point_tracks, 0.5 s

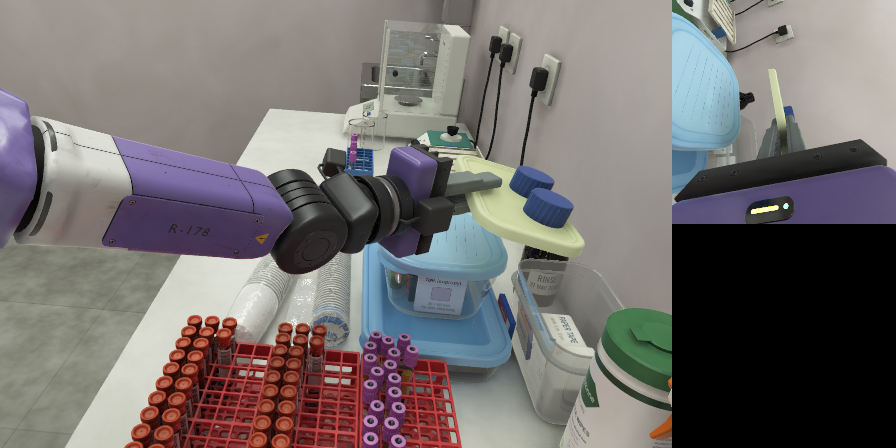R 178 -42 630, 82 -15 55, 15 -87 -46, 10. Camera 510, 6 -88 -47
0: (409.3, 200.7, 0.564)
1: (480.9, 199.1, 0.637)
2: (488.0, 176.0, 0.623)

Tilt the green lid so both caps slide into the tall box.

0: (413.7, 201.7, 0.566)
1: (484.3, 199.3, 0.638)
2: (489.7, 184.4, 0.629)
